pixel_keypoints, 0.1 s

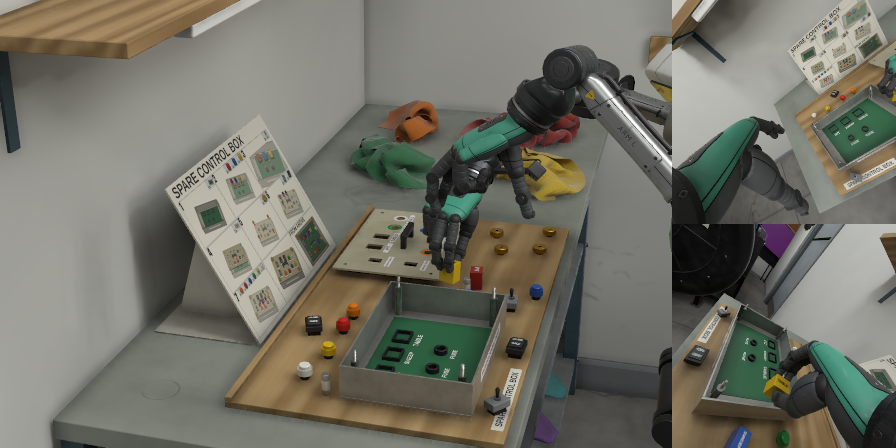R 189 64 1852, -14 98 16, -57 5 -82, 18, tips 15 29 124, 24 63 125, 6 62 125, -10 42 56, -22 41 51. L 190 -24 1458, 2 92 38, 95 10 -29, 96, tips 15 12 123, 23 -106 124, 6 -106 125, -10 -40 66, -21 -39 60. Base. Camera 898, -2 -92 -38

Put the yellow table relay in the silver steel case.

R620457492609562490600562498t501512497i499495499m500494498r500500500l501499501 L647340500688478500601465500t500500500i499500500m500500500r500500500l500500500 B500500500
